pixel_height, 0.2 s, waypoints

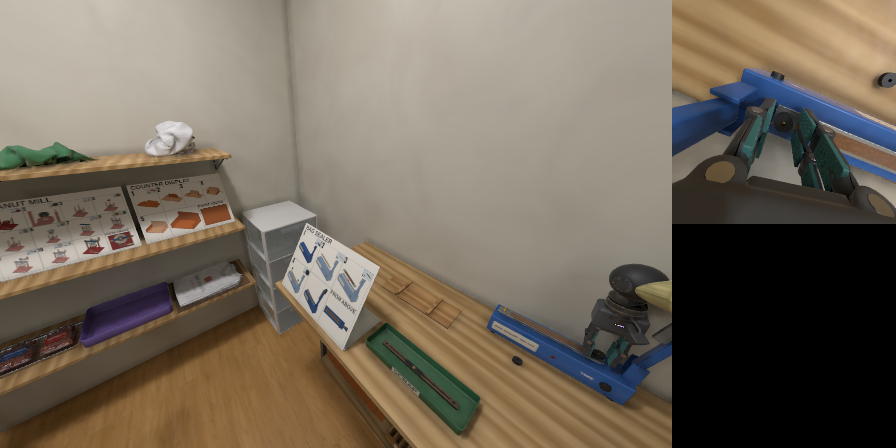R 726 579 405, 9 100 -3, -72 9 69, 33. Camera 687, 0 43 90, 100 0 0

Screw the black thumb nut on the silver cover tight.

R599350107499486501484
